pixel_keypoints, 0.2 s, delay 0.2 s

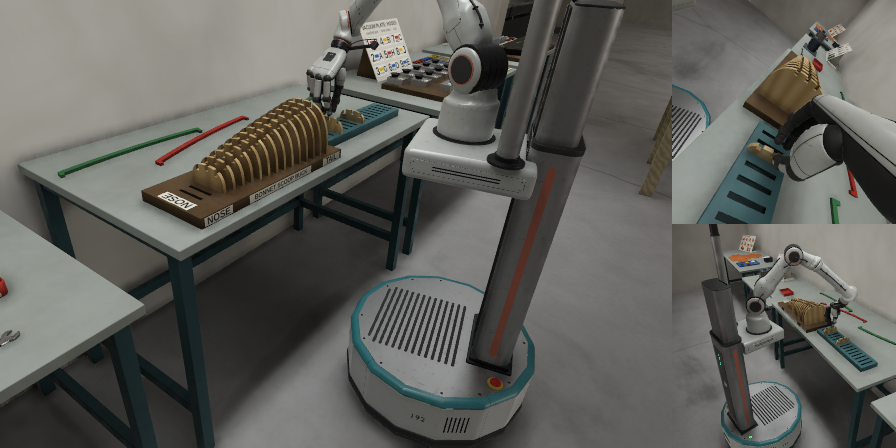R -21 -398 1582, -4 86 51, -57 40 -72, 19, tips 21 46 177, 34 86 178, 9 87 178, -14 58 94, -30 55 85. Base. Camera 1381, 6 -86 -51

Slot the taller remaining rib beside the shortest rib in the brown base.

R494274500496326501490329501t500499500i500500500r500500500l500501499 B500500500
